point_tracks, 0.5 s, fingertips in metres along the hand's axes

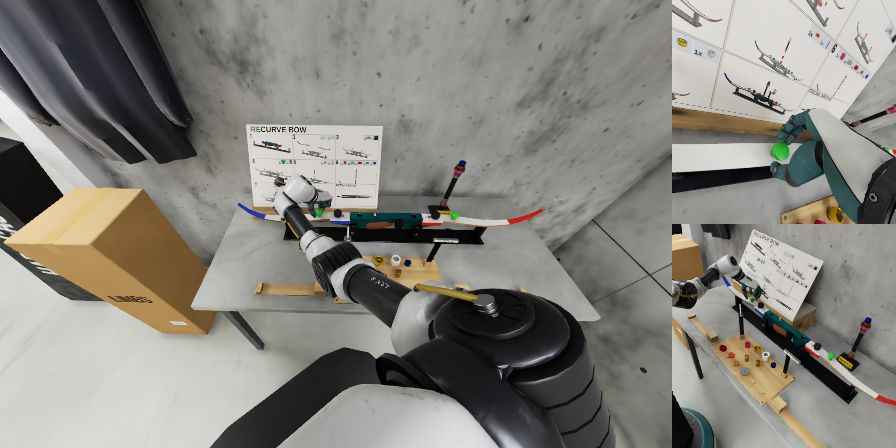R -71 -51 891, 1 67 74, 50 -65 57, 35, tips 15 22 124, 25 72 125, 7 73 125, -10 41 58, -22 41 52. Base. Head -34 47. Camera 756, 0 -68 -73
0: (314.8, 186.3, 0.802)
1: (313.2, 214.4, 0.875)
2: (320.8, 205.9, 0.907)
3 thumb: (0.015, 0.022, 0.124)
4 index: (0.025, 0.072, 0.125)
5 middle: (0.007, 0.073, 0.125)
6 ring: (-0.010, 0.041, 0.058)
7 little: (-0.022, 0.041, 0.052)
base: (0.000, 0.000, 0.000)
head: (-0.601, 0.820)

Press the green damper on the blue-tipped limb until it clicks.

0: (316.0, 182.6, 0.792)
1: (314.0, 211.8, 0.864)
2: (322.1, 202.5, 0.898)
3 thumb: (0.015, 0.019, 0.124)
4 index: (0.024, 0.075, 0.125)
5 middle: (0.007, 0.075, 0.125)
6 ring: (-0.010, 0.040, 0.065)
7 little: (-0.021, 0.039, 0.057)
